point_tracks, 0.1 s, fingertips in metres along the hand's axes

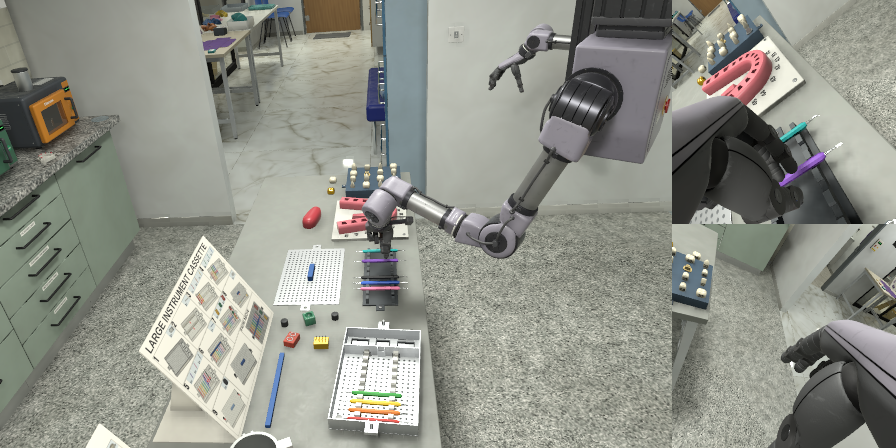R 656 -524 2032, 8 86 50, -81 -24 53, 96, tips 15 -12 123, 26 105 124, 5 106 125, -16 106 122, -40 102 103. L 150 82 1578, 7 89 45, -7 45 -89, 12, tips 15 -33 125, 22 -61 125, 5 -61 126, -11 -40 66, -27 -37 60. Base. Camera 946, -8 -86 -50
0: (508.0, 55.2, 1.972)
1: (520.3, 88.5, 2.001)
2: (490.7, 85.5, 2.063)
3 thumb: (0.015, -0.012, 0.123)
4 index: (0.026, 0.105, 0.124)
5 middle: (0.005, 0.106, 0.125)
6 ring: (-0.016, 0.106, 0.122)
7 little: (-0.040, 0.102, 0.103)
10: (383.8, 214.5, 1.524)
11: (385.2, 253.3, 1.564)
12: (385.0, 247.8, 1.593)
13 thumb: (0.015, -0.033, 0.125)
14 index: (0.022, -0.061, 0.125)
15 middle: (0.005, -0.061, 0.126)
16 ring: (-0.011, -0.040, 0.066)
17 little: (-0.027, -0.037, 0.060)
base: (0.000, 0.000, 0.000)

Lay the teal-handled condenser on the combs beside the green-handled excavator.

0: (508.0, 55.2, 1.972)
1: (520.3, 88.6, 2.001)
2: (490.7, 85.6, 2.063)
10: (380.2, 207.1, 1.565)
11: (381.5, 245.0, 1.604)
12: (381.3, 239.9, 1.633)
14 index: (0.021, -0.061, 0.125)
15 middle: (0.005, -0.060, 0.126)
16 ring: (-0.011, -0.040, 0.065)
17 little: (-0.027, -0.037, 0.059)
